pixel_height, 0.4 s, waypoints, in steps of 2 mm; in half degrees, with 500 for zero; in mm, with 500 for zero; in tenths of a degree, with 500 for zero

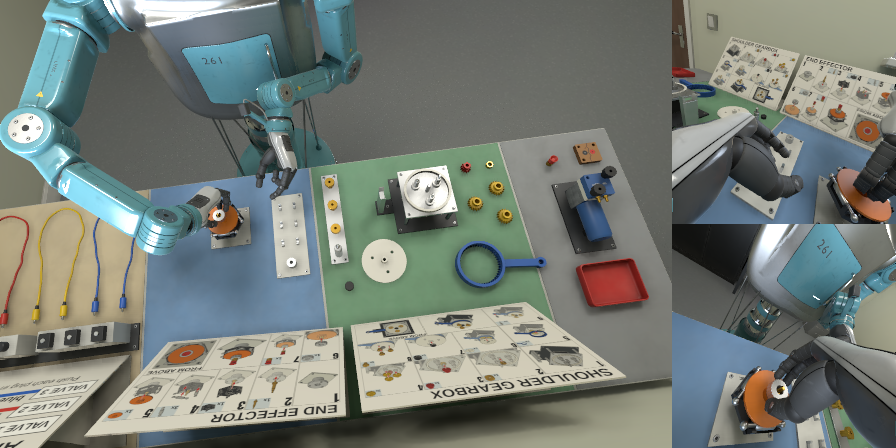R -323 814 313, 1 100 0, 37 -1 93, 28, tips 15 25 125, 24 68 125, 7 69 125. L -208 813 379, -54 57 -61, -75 0 66, 18, tips 15 -24 124, 15 -71 126, 6 -44 74. Base. Camera 1734, -5 94 33, 100 5 0

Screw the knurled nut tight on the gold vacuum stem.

R217214460499503501481t500513497i499494499m499496499 L266188460500500500501t500500500i500500500m500500500 B500500500
